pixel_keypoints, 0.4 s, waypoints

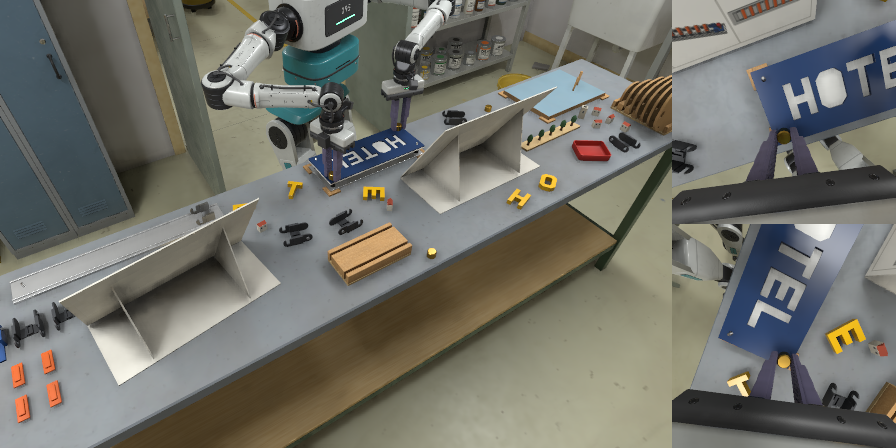R -10 -150 1388, 1 70 71, 75 47 -47, 24. L 212 -336 1568, 0 70 71, -93 26 -25, 24. Base. Camera 940, -1 -70 -71

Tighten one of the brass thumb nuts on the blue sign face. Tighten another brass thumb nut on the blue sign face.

R495375500493420500498429500 L564304500557353501566350499 B500500500
